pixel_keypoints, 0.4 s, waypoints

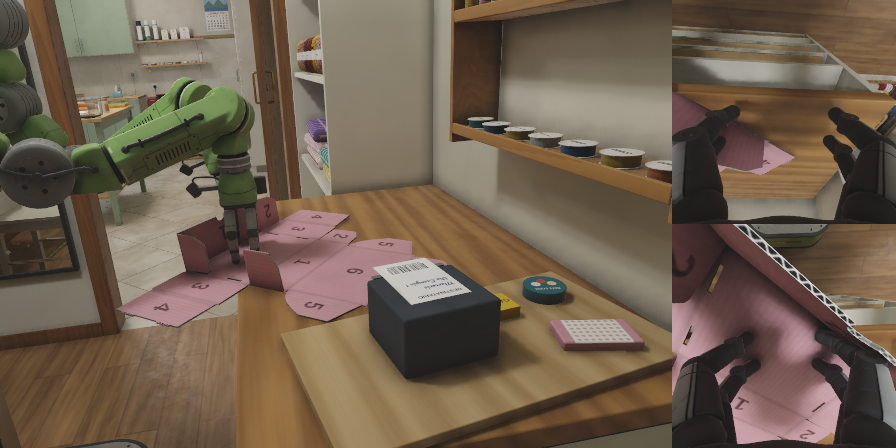R -173 44 946, 7 94 33, -16 -31 94, 67, tips 18 -41 147, 18 42 146, -18 41 147, -18 -37 146. L -214 -46 1131, 35 86 37, -21 -31 93, 98, tips 19 57 146, 18 -57 147, -18 -77 140, -18 57 147. Base. Camera 1193, -6 -94 -32

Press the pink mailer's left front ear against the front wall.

R396457506404560503403533507t500500500i500502500m500500500r500496502 L406378527423448507426455525t500489500i500514500m500525506r500486500
